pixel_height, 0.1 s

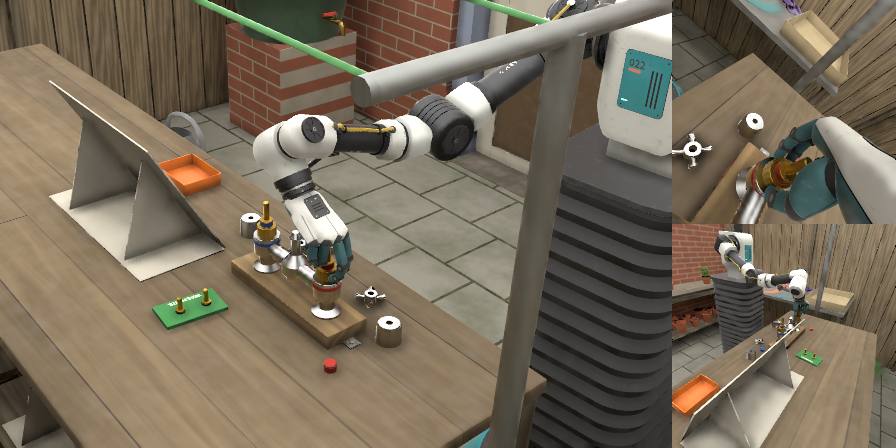R 2 827 1246, 0 100 0, 68 0 -73, 32, tips 17 23 124, 24 70 126, 6 70 126, -9 42 56, -22 42 51. Base. Camera 949, 1 51 86, 100 -2 0

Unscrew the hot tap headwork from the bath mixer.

R326266121500520500507t499496500i500504500m500503500r500500500l500500500 B500500500
